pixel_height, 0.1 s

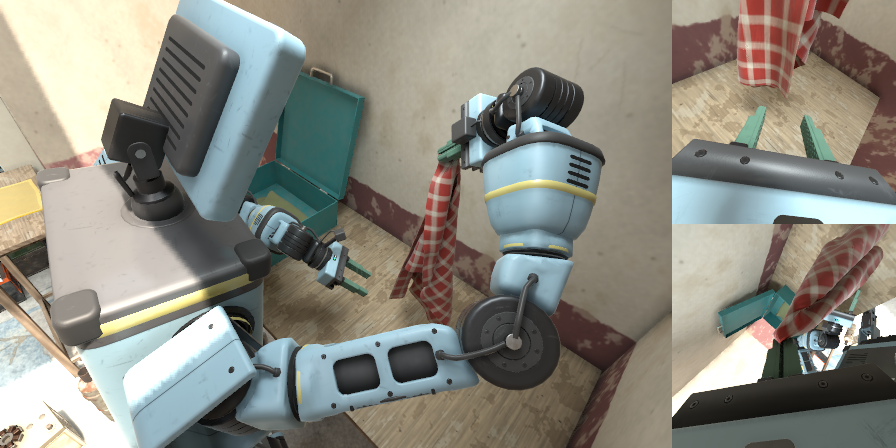R 212 338 582, -30 74 61, -4 63 -78, 2. L 88 721 586, 84 52 -16, -19 0 -98, 49. Base. Camera 924, 1 66 75, 100 -2 0

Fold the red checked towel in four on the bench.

R445153586500500500498 L368285195498496491497
